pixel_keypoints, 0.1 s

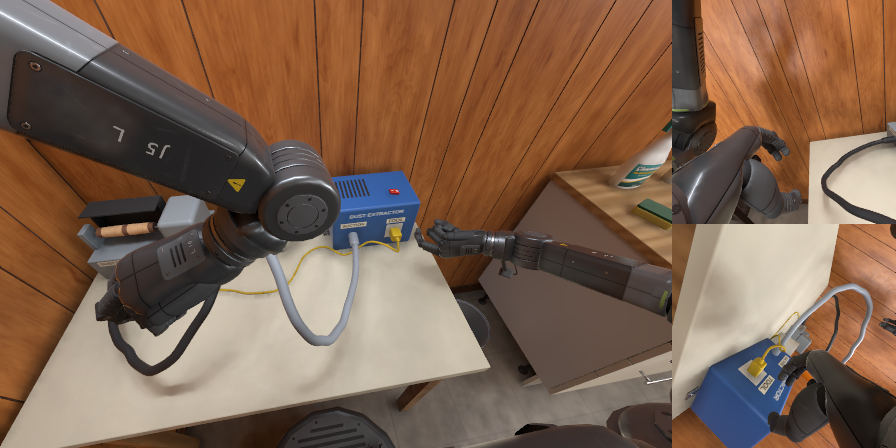R 250 12 692, -42 -53 73, -86 48 -15, 45, tips 15 17 124, 24 77 125, 6 76 125, -10 40 66, -21 39 60. L -204 87 317, -40 57 72, 79 -18 59, 50, tips 15 -14 124, 24 -79 125, 6 -80 125, -10 -40 66, -22 -39 60. Base. Head -9 46. Camera 1464, 0 -69 -72

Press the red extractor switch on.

R627540472602495490580509480t500500500i500500500m500501500r500500499l500500500 L326531499367590503295621495t500500500i500500500m501499499r500500500l500500500 B500500500
